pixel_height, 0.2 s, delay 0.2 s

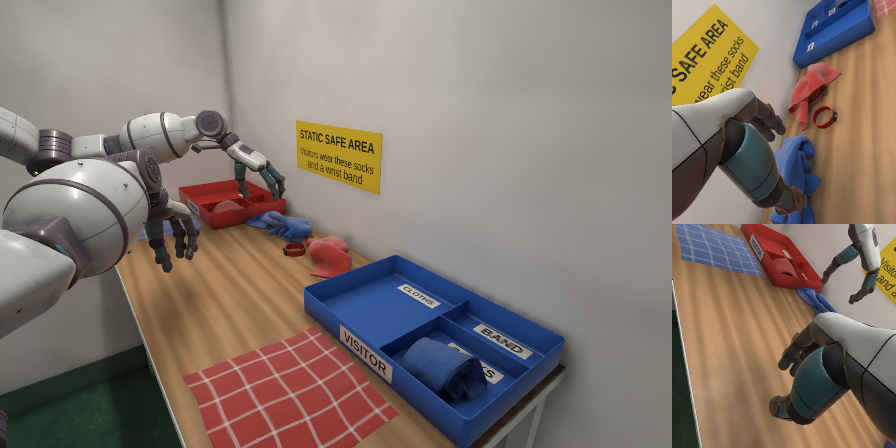R -367 376 756, 0 100 0, 17 0 99, 42, tips 21 26 153, 30 89 155, 6 89 155. L -234 328 1103, 16 98 14, -93 10 34, 89, tips 21 -3 153, 30 -113 155, 6 -113 155. Base. Camera 477, 0 36 93, 100 -1 0

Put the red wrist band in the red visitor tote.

R174256101500500500501t500500500i500501500m500499500 L274203137509528499501t500500500i500500500m500500500 B500500500
